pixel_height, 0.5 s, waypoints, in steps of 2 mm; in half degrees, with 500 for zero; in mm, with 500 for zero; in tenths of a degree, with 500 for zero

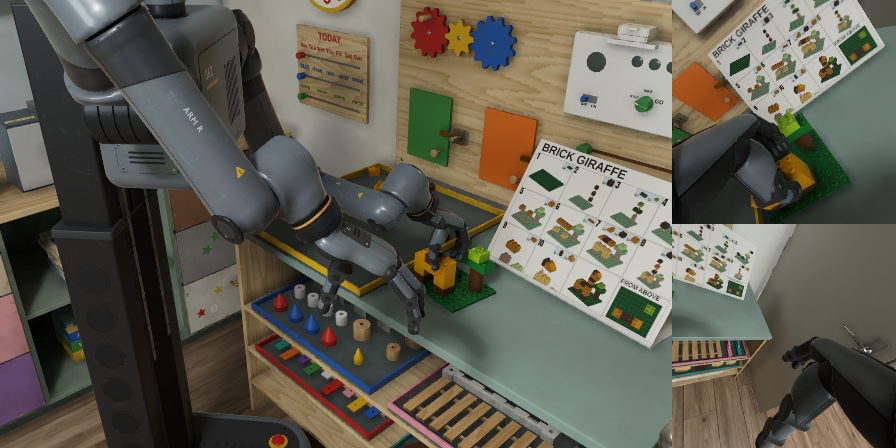R 36 478 672, 0 100 0, 99 0 -12, 96, tips 17 -13 122, 29 106 123, 6 107 125, -18 107 121. L 224 676 1122, 3 100 -1, -81 2 -59, 46, tips 17 -15 123, 26 -78 124, 6 -78 124, -13 -40 66. Base. Camera 1464, -1 47 89, 100 1 0

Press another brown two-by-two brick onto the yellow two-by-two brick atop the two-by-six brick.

Rt500500500 L445211444501524500504t500502500i500498500m500498500r500500501 B500500500
